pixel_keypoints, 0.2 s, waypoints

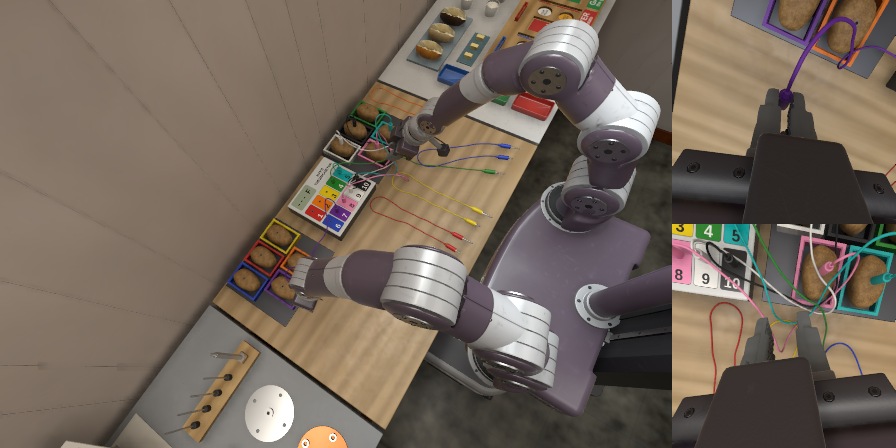R 161 -205 997, -27 16 95, 24 -94 23, 26. L -62 171 868, -7 32 95, 35 -88 32, 12. Base. Camera 1017, -12 -38 -92

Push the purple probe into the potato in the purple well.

R590351495572392498575370498 L462587516458589512456600516 B500500500
